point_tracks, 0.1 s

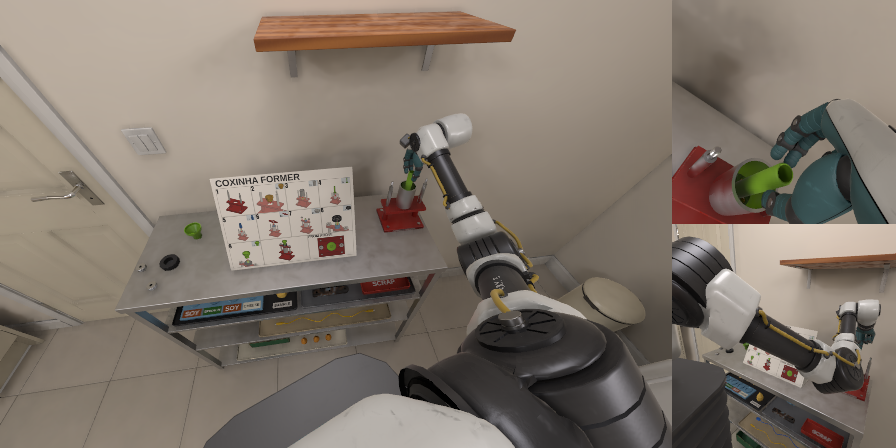R 246 -166 789, 0 66 75, -14 -74 66, 28, tips 14 23 125, 23 66 125, 5 66 125, -10 42 57, -22 42 52. Base. Head -27 48. Camera 698, 0 -67 -75
0: (419.7, 138.2, 0.699)
1: (412.7, 176.7, 0.773)
2: (407.6, 167.9, 0.805)
3: (0.014, 0.023, 0.125)
4: (0.023, 0.066, 0.125)
5: (0.005, 0.066, 0.125)
6: (-0.010, 0.042, 0.057)
7: (-0.022, 0.042, 0.052)
base: (0.000, 0.000, 0.000)
head: (-0.471, 0.838)

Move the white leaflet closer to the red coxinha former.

0: (421.2, 127.8, 0.676)
1: (414.3, 169.4, 0.747)
2: (408.0, 158.9, 0.785)
3: (0.015, 0.021, 0.125)
4: (0.023, 0.073, 0.125)
5: (0.006, 0.073, 0.125)
6: (-0.010, 0.040, 0.062)
7: (-0.021, 0.040, 0.056)
